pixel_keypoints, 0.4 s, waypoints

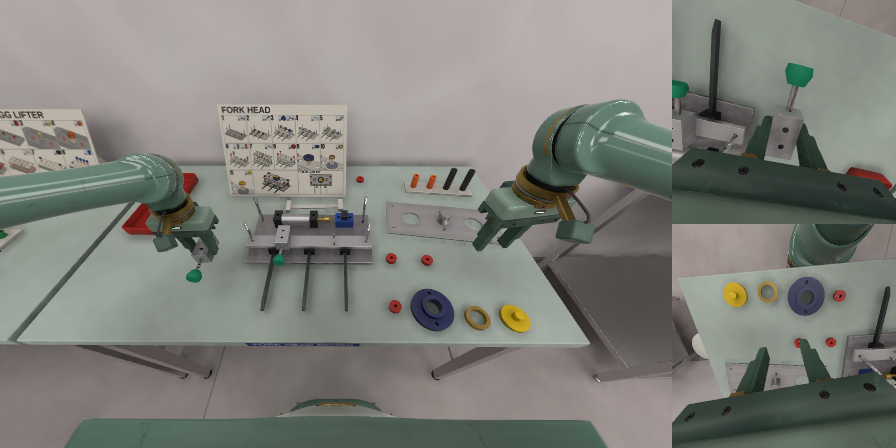R 299 35 428, 0 66 75, -99 11 -10, 43. L -313 60 533, -1 66 75, -100 2 -3, 33. Base. Head 0 49. Camera 555, 0 -66 -75

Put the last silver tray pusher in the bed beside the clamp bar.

R696455500 L417480507426533506434533503 B500500500
